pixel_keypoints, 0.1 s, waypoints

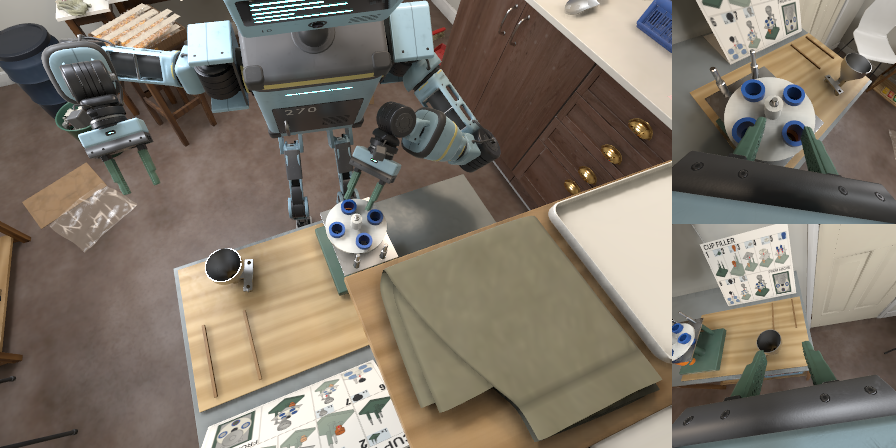R -411 -84 681, 31 91 27, -91 36 -19, 50. L 57 -60 811, -38 86 33, -84 -48 26, 50. Base. Camera 900, 0 -46 -89

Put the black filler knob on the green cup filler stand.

R277354498322431500287448500 L563407479527462485551484482 B500500500
